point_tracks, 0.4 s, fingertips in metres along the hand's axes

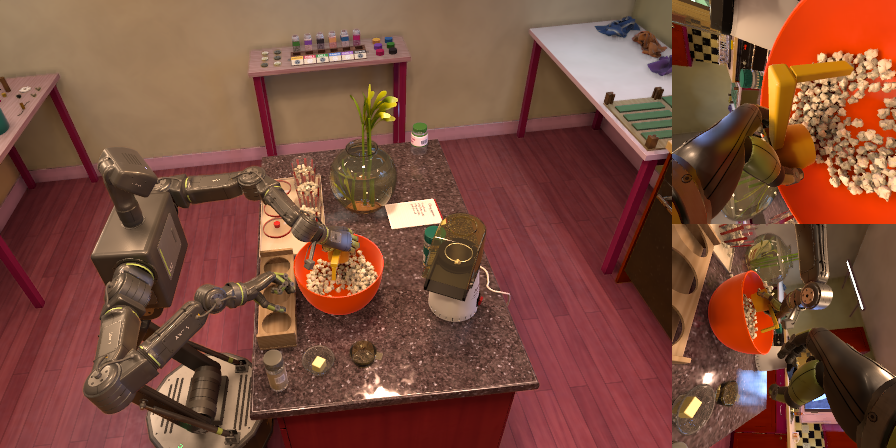R -139 206 1439, 76 52 39, 31 -81 50, 42, tips 15 19 124, 24 75 125, 6 76 125, -10 40 66, -21 39 59. L 9 84 1713, -2 26 97, -100 -6 -1, 67, tips 17 -6 125, 21 -88 126, 4 -89 125, -13 -90 121, -28 -85 109. Base. Camera 2267, -7 -74 -66
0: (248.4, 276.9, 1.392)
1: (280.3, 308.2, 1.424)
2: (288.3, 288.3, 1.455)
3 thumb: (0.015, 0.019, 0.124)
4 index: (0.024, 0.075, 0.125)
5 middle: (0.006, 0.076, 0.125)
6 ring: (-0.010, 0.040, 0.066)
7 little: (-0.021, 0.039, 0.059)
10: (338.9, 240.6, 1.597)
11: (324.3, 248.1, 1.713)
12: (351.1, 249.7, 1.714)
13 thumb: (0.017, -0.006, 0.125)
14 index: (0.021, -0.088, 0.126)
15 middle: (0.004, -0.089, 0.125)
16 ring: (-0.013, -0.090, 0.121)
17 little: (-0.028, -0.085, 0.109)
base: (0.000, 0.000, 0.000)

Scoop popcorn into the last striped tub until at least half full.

0: (248.4, 276.8, 1.392)
1: (280.3, 308.2, 1.424)
2: (288.4, 288.1, 1.455)
3 thumb: (0.015, 0.018, 0.124)
7 little: (-0.021, 0.039, 0.060)
10: (336.6, 240.5, 1.576)
11: (326.1, 243.9, 1.696)
12: (348.6, 244.7, 1.694)
13 thumb: (0.017, -0.038, 0.121)
14 index: (0.021, -0.072, 0.125)
15 middle: (0.004, -0.080, 0.125)
16 ring: (-0.012, -0.086, 0.122)
